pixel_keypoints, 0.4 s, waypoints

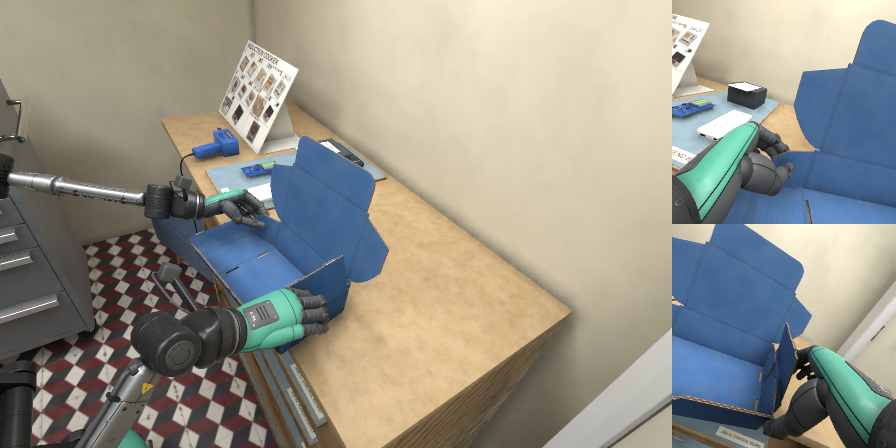R -74 162 572, 16 51 85, 84 -52 15, 79, tips 14 0 124, 21 96 126, 4 93 125, -12 89 122, -28 90 109. L -172 0 822, 75 63 18, -43 68 -59, 0, tips 18 -43 121, 23 -57 124, 6 -52 125, -13 -51 122, -28 -53 109. Base. Camera 1366, 7 -79 -61

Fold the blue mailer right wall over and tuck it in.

R424603516426663516477622501t502501499i500499499m500500500r500500500l501500500 L385450500424504499428495499t501472485i497518492m499514492r500501500l500500500 B500500500
